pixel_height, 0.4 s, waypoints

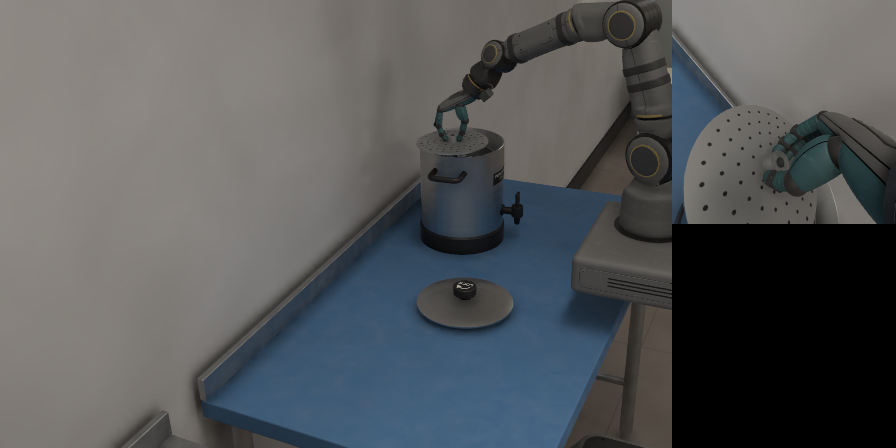R 220 713 1893, 0 100 -1, -92 0 39, 19, tips 12 21 104, 18 53 105, 4 53 105. Base. Camera 1005, -3 44 90, 100 6 0

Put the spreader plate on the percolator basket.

R460129280501507500485t502512497i499491497m500496498 B500500500
